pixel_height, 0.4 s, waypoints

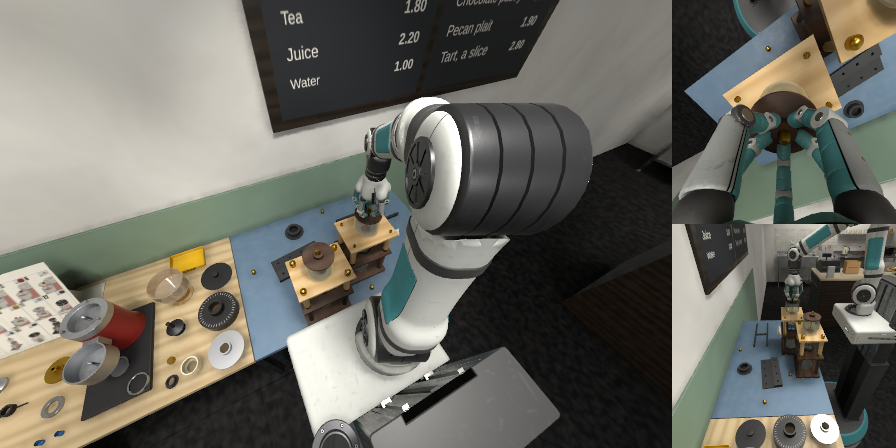R 112 566 502, 0 100 0, -50 0 87, 24, tips 0 -20 145, 20 -6 146, 12 16 146, -12 16 145, -20 -7 146. Base. Head -25 52. Camera 972, 0 79 62, 100 0 0

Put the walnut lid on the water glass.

R368209405500500500503t500498499i501500500m501502500r499501500l499500499 B500500500
